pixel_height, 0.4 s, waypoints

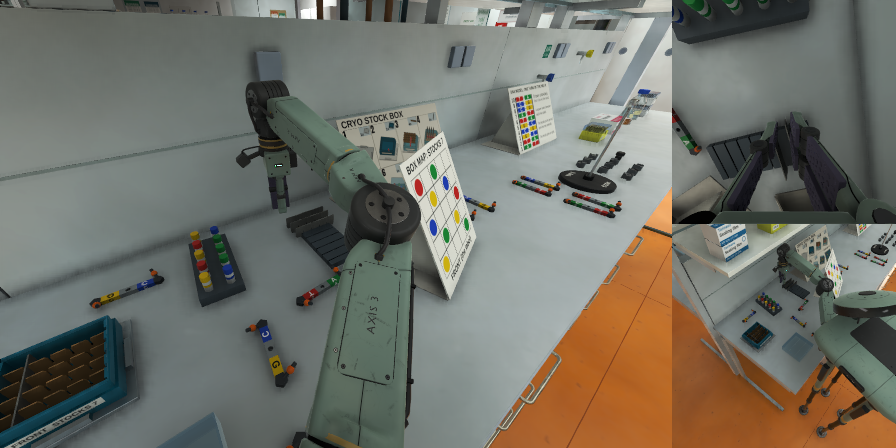R -140 349 587, -1 100 -1, -33 0 94, 15. Base. Camera 452, 0 57 82, 100 0 0

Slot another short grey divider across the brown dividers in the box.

R302199081501471500500 B500500500
